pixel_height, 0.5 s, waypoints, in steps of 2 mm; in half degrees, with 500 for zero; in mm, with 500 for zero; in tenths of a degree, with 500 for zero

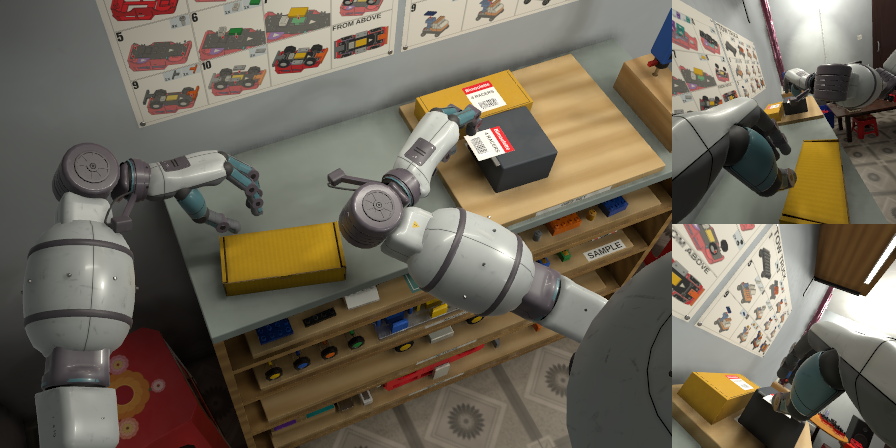R 204 924 799, 54 62 58, 43 -79 44, 24, tips 22 36 153, 30 80 155, 6 80 154. L -152 952 660, 51 85 -7, -72 39 -57, 24, tips 22 -35 154, 29 -80 155, 6 -81 154. Base. Camera 1863, 0 83 56, 100 0 0

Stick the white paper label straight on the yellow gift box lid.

R459145453512500488501t500500500i500500501m500500500 L241213455500500500501t500500500i500500500m500501500 B500500500
